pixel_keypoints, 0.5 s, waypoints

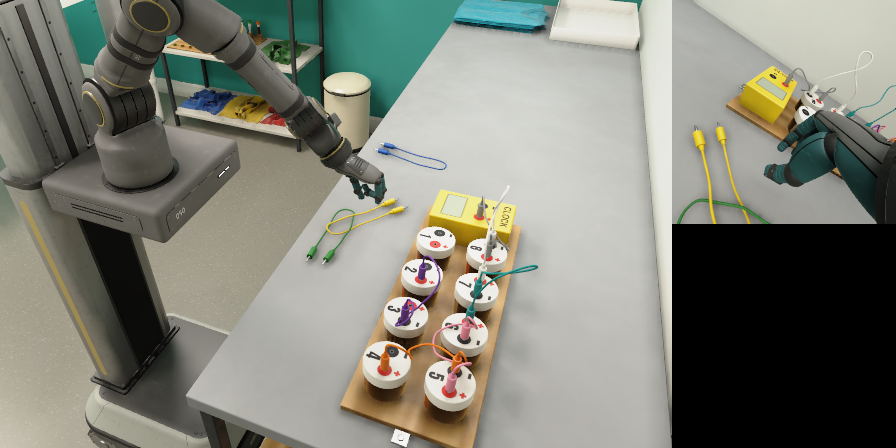R 68 -55 1070, 13 62 77, 88 28 -37, 13, tips 13 21 105, 12 57 106, 6 36 62. Base. Camera 730, -1 -78 -63

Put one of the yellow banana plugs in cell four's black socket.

R499426554527450551536459548t500500500i500500500m500499500 B500500500
